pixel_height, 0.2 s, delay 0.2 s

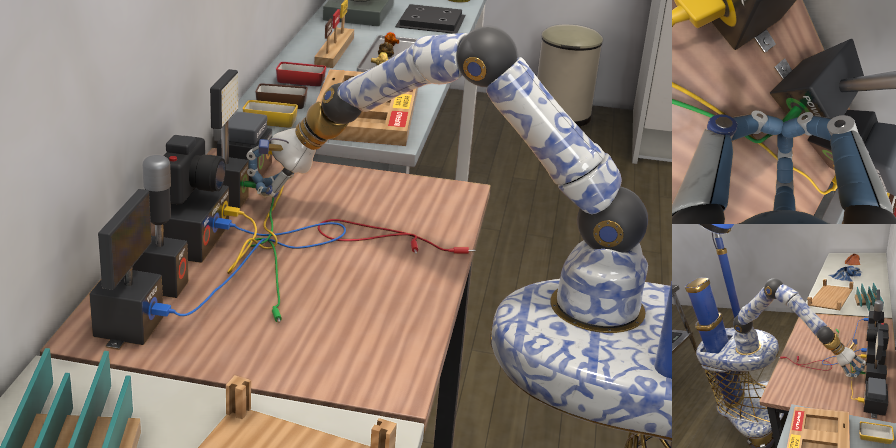R -117 946 1933, -62 77 18, -9 -29 95, 0, tips 0 -9 133, 5 3 130, -8 6 134. Base. Camera 989, 2 47 88, 100 -3 0

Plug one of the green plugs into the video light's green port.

R254185042500500500502t500514490i488493489m518488483 B500500500
